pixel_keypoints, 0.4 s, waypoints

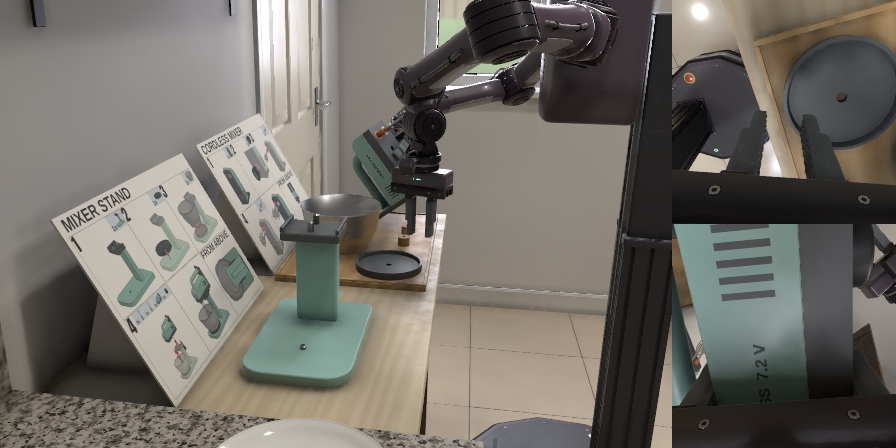R 116 -143 1628, -34 53 -78, 67 -44 -60, 70. L 165 10 1341, 0 95 31, -86 -15 49, 27. Base. Camera 530, 0 -95 -31

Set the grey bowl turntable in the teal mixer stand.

R567384496533421499560410501 L584417500571503500593509500 B500500500
